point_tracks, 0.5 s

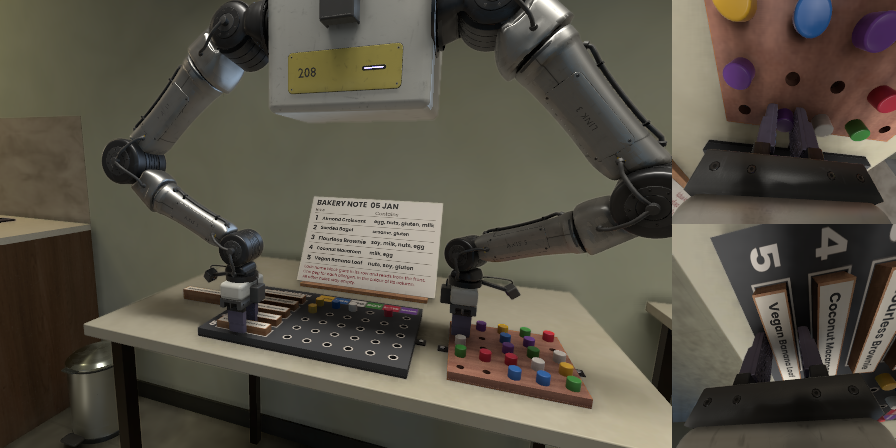R -208 221 800, -2 99 16, 32 -15 94, 34. L 280 233 797, -2 99 17, -32 15 -93, 19. Camera 372, 2 -99 -16
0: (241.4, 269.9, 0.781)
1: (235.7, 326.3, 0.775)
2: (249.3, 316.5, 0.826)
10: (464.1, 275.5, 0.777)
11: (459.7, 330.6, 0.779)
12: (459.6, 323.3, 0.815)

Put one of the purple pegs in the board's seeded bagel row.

0: (237.8, 252.4, 0.785)
1: (231.2, 309.0, 0.776)
2: (246.6, 299.1, 0.833)
10: (459.2, 259.2, 0.775)
11: (454.8, 313.0, 0.785)
12: (454.9, 309.5, 0.804)
